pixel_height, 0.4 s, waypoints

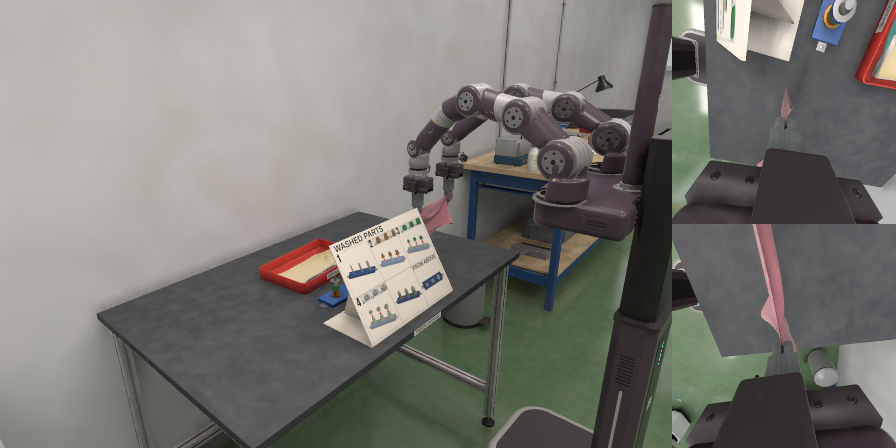R 418 536 1760, -1 100 -1, -77 0 64, 2. L 268 535 1578, 0 100 1, -77 -1 64, 2. Base. Camera 761, -1 34 94, 100 4 0

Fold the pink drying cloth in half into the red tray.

R447193226500501500501 L416209226500500500501 B530534500
